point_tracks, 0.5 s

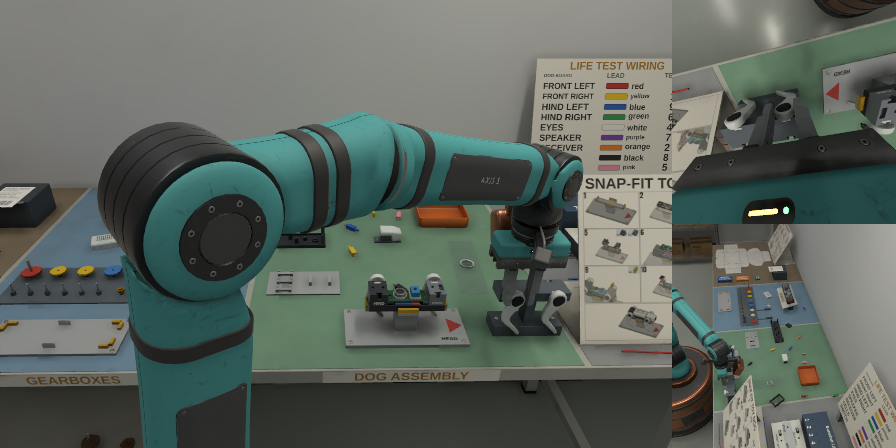R 311 124 850, 0 87 49, -100 1 -3, 27. Camera 616, 0 -87 -48
0: (530.8, 235.3, 0.792)
1: (530.8, 295.7, 0.851)
2: (503.6, 296.2, 0.849)

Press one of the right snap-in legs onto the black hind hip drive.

0: (540.3, 182.4, 0.746)
1: (537.9, 250.1, 0.805)
2: (512.2, 250.4, 0.804)
